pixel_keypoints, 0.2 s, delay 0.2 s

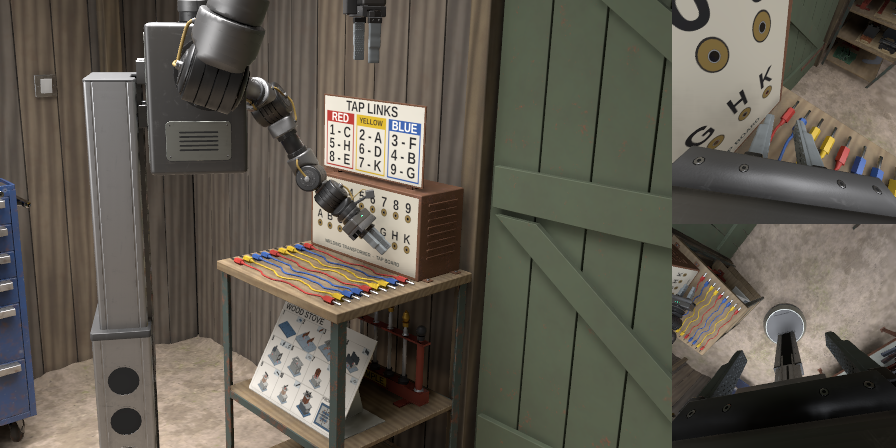R 59 -333 1510, -2 97 26, 21 26 -94, 110. L 135 66 2153, 72 70 -6, -38 32 -87, 28. Base. Camera 1510, 2 -97 -26

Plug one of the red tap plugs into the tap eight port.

R530154500 L520512508546562505553552504 B500500500
